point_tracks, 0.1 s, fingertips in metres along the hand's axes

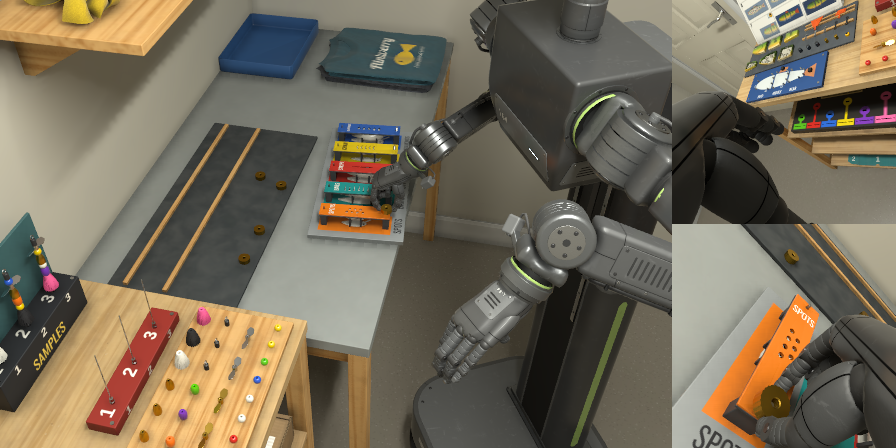R 111 -37 1644, 2 74 67, -99 -9 13, 11, tips 11 22 104, 13 54 105, 6 37 52, -8 35 47, -18 35 43. L 176 164 961, 2 74 67, 90 -31 31, 81, tips 13 10 103, 18 -89 104, 3 -90 105, -11 -90 102, -24 -88 86. Base. Camera 1963, -2 -74 -67
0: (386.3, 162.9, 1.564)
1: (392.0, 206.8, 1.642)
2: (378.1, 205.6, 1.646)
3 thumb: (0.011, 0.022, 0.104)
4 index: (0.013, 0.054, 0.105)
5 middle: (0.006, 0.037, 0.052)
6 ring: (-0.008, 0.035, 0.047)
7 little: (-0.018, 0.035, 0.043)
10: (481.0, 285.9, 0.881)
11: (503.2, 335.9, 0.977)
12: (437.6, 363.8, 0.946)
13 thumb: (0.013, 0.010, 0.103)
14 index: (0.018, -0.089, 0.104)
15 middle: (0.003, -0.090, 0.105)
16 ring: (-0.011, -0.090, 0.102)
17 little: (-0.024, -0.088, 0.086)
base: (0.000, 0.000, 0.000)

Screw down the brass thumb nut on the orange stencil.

0: (386.6, 163.1, 1.564)
1: (392.1, 207.0, 1.642)
2: (377.9, 205.9, 1.645)
3 thumb: (0.012, 0.022, 0.104)
4 index: (0.014, 0.055, 0.105)
5 middle: (0.006, 0.037, 0.053)
6 ring: (-0.008, 0.035, 0.048)
10: (480.7, 286.2, 0.881)
11: (503.0, 336.2, 0.977)
12: (437.4, 364.1, 0.946)
